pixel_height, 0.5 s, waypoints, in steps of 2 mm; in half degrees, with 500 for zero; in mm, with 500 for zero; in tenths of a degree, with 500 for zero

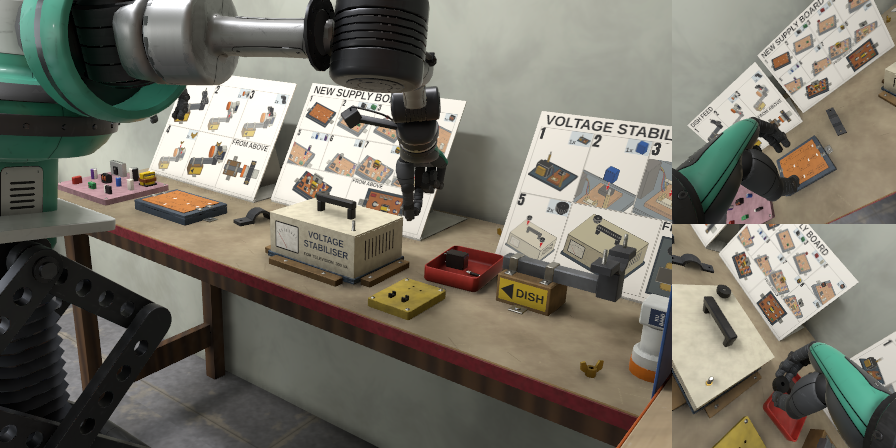R 131 348 1124, 1 100 1, 24 -1 97, 18, tips 14 30 124, 23 63 125, 6 62 125, -10 42 56, -22 42 51. L -343 239 1406, 0 100 0, -64 0 -77, 43, tips 15 -18 124, 24 -76 126, 6 -76 125, -10 -40 66, -22 -39 60. Base. Camera 1192, 0 32 95, 100 -1 0

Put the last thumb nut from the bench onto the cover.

R393199431499400500485t501516495i499492498m500491496r500501500l500500500 L165114476500500500499t500499500i500500500m500500500r500500500l500500499
